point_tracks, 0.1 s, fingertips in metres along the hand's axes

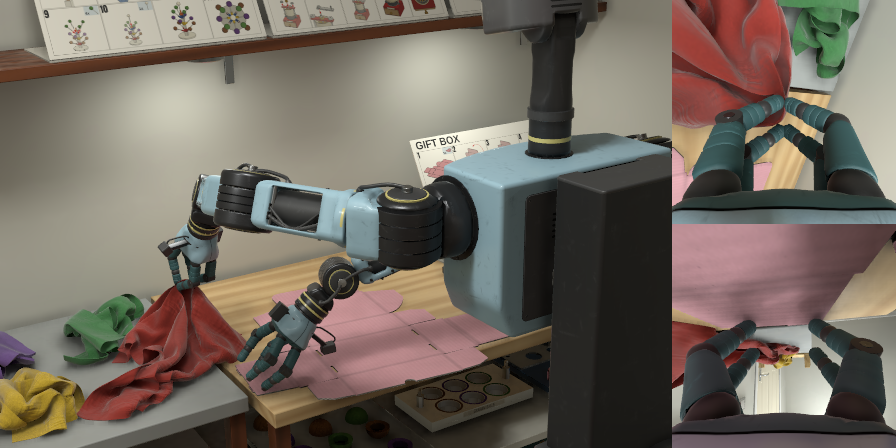R -143 259 1732, -67 74 3, 29 29 -91, 53, tips 17 -36 130, 19 33 130, -19 38 131, -19 -37 131. L -291 108 1905, -31 73 61, -62 -64 45, 0, tips 17 6 129, 19 -8 130, -19 -5 128, -19 5 129. Base. Camera 827, -3 -95 -32
0: (299.7, 318.9, 1.729)
1: (250.3, 360.4, 1.765)
2: (259.1, 378.1, 1.698)
3 thumb: (0.017, -0.036, 0.130)
4 index: (0.019, 0.033, 0.130)
5 middle: (-0.019, 0.038, 0.131)
6 ring: (-0.019, -0.037, 0.131)
10: (199.7, 234.1, 1.832)
11: (182.9, 275.1, 1.910)
12: (188.6, 282.0, 1.901)
13 thumb: (0.017, 0.006, 0.129)
14 index: (0.019, -0.008, 0.130)
15 middle: (-0.019, -0.005, 0.128)
16 ring: (-0.019, 0.005, 0.129)
base: (0.000, 0.000, 0.000)

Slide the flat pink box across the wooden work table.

0: (300.3, 323.2, 1.731)
1: (250.7, 363.5, 1.773)
2: (260.6, 383.7, 1.698)
3 thumb: (0.018, -0.039, 0.130)
4 index: (0.019, 0.038, 0.131)
5 middle: (-0.019, 0.040, 0.131)
6 ring: (-0.019, -0.039, 0.131)
10: (199.3, 230.3, 1.831)
11: (182.5, 271.6, 1.909)
12: (188.2, 278.4, 1.900)
13 thumb: (0.019, -0.015, 0.115)
14 index: (0.019, 0.029, 0.103)
15 middle: (-0.019, 0.027, 0.104)
16 ring: (-0.019, -0.027, 0.105)
